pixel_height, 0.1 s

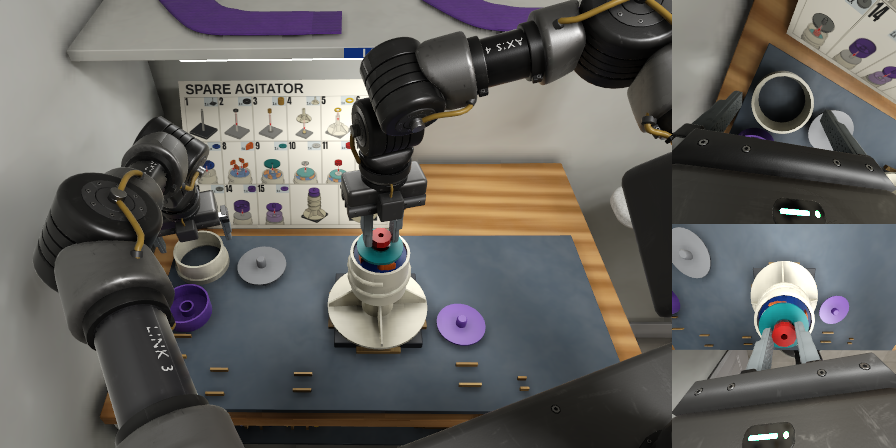R 54 599 541, 0 100 1, 98 0 21, 30. L -280 729 655, -6 97 25, 97 0 25, 110. Base. Camera 814, -2 73 69, 100 2 0

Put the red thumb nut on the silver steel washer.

R380236214500563500488 L194238086 B500500500
